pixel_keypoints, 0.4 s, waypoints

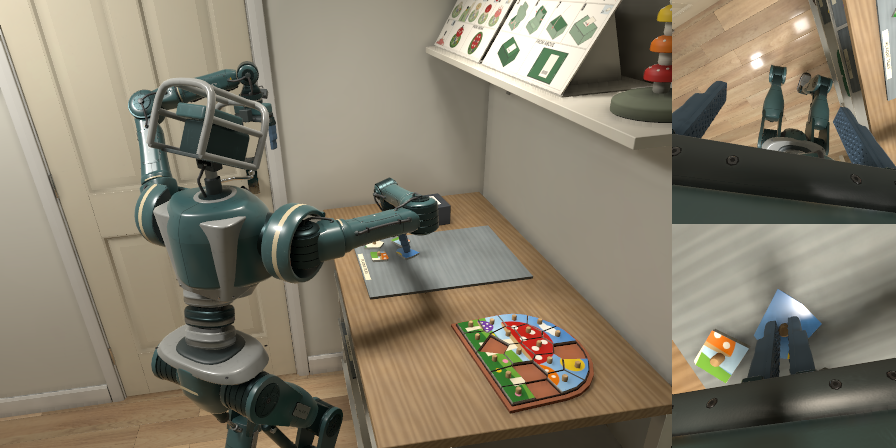R 225 74 1626, 35 85 39, -10 45 -89, 10. L -238 -246 1553, 7 89 44, 85 17 -49, 110. Base. Camera 834, -7 -89 -44

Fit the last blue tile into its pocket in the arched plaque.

R563476479574524478574527483 L416320500 B500500500
